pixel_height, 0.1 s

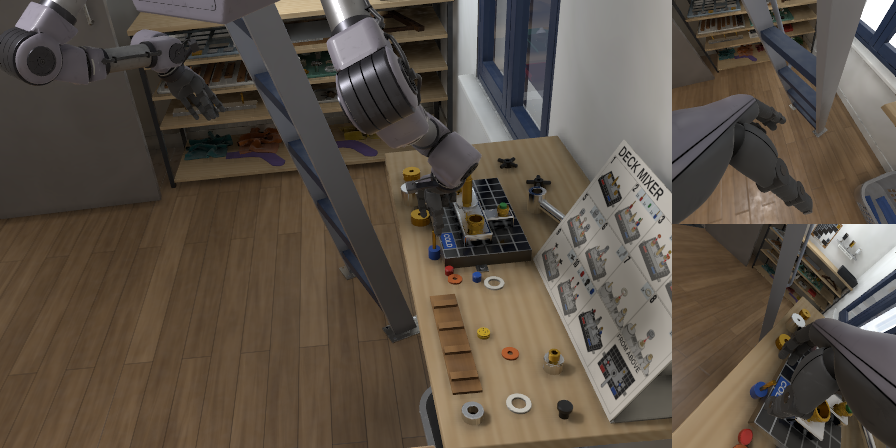R 126 772 1136, 1 100 0, -17 0 99, 56, tips 15 12 124, 24 82 125, 5 83 125, -11 40 66, -27 38 60. L -362 649 1503, 48 84 -25, 9 -33 -94, 96, tips 15 12 123, 26 -105 124, 5 -106 125, -16 -106 122, -40 -102 103. Base. Camera 867, -5 56 83, 100 10 0

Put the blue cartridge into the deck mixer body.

R432219096499501500499t500500500i500500500m500501500r500500500l500500499 L214111219 B500500500
